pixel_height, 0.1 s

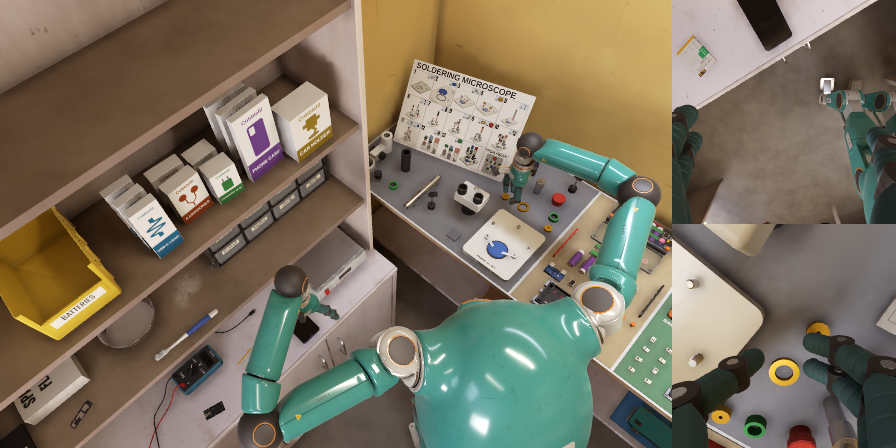R 449 1282 913, -1 100 -1, 5 1 100, 30, tips 0 -24 145, 12 23 146, -12 23 146. L -178 1145 451, 0 100 0, 98 0 19, 126, tips 0 75 145, 12 -74 147, -12 -74 147. Base. Camera 1350, -8 84 54, 100 9 0

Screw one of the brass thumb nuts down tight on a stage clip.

R509190066500493500501t500500500i500501500m500500500 L306321205 B500500500
